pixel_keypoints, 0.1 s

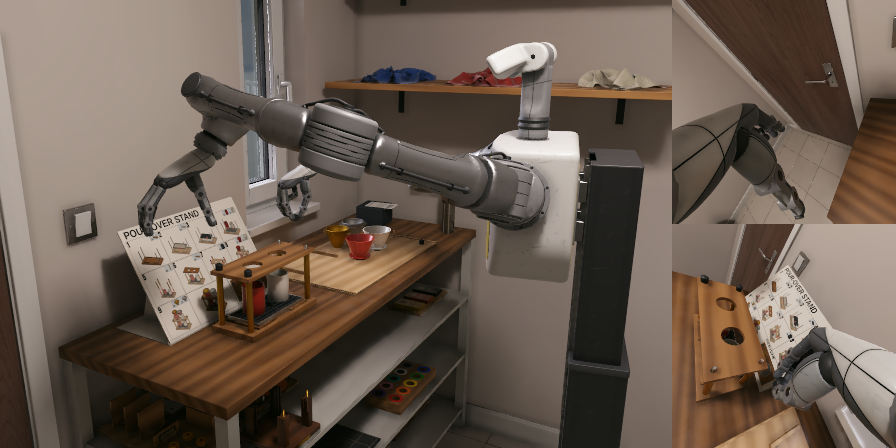R -115 -28 1813, 2 96 27, -97 8 -22, 9, tips 16 36 134, 25 61 136, 7 62 135, -11 46 60. L -300 -2 1239, 1 96 27, 90 -13 41, 104, tips 9 10 133, 25 -112 135, 7 -113 135, -11 -113 131. Base. Camera 1564, -1 -96 -27

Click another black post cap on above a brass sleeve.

R445421482449485482442485483t499515495i498491497m499492496r500500500 L339406500 B500500500
